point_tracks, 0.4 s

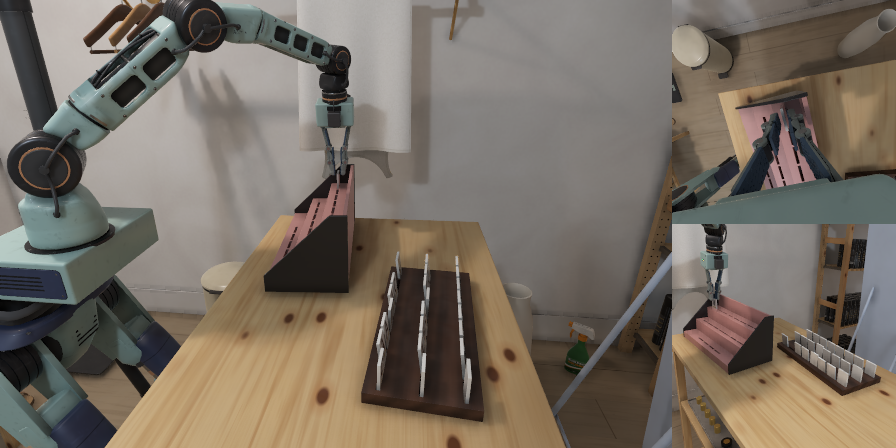R 5 -158 1169, 5 86 51, 100 0 -8, 15. Base. Camera 482, -3 -92 -38
0: (334.9, 123.1, 1.107)
1: (330.6, 165.7, 1.170)
2: (343.2, 165.5, 1.167)
base: (0.000, 0.000, 0.000)

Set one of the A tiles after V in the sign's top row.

0: (335.6, 113.4, 1.067)
1: (331.5, 158.1, 1.130)
2: (344.3, 158.6, 1.123)
